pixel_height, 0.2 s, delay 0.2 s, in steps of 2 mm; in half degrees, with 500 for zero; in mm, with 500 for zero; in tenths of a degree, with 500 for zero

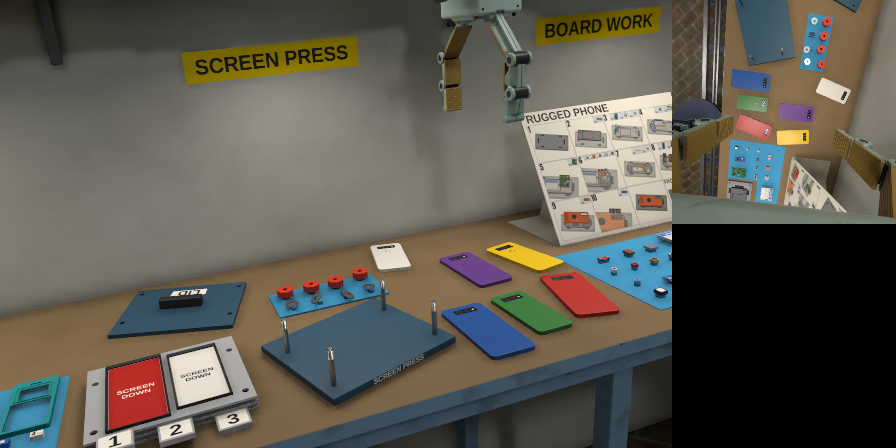R 235 163 1016, 0 100 0, -32 0 95, 176. Base. Camera 1277, -3 31 95, 100 9 0

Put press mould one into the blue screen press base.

B508500500
